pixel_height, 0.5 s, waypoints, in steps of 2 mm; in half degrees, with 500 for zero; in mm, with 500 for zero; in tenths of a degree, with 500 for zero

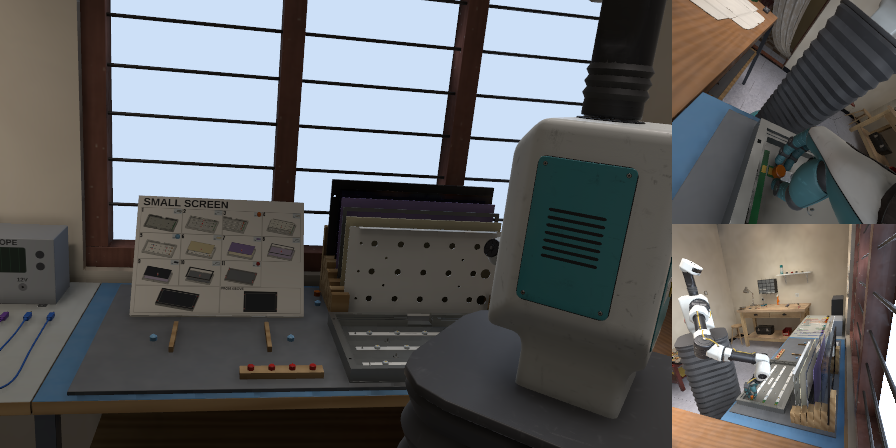R 466 583 1202, 0 100 0, -9 0 -100, 18, tips 15 31 124, 24 64 126, 6 63 125, -10 41 60, -22 40 54. Base. Camera 1433, 2 25 97, 100 -8 0

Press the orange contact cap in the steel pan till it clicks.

R520349433500500500500t500502500i500497500m500499500r500498505l500499506 B500500500
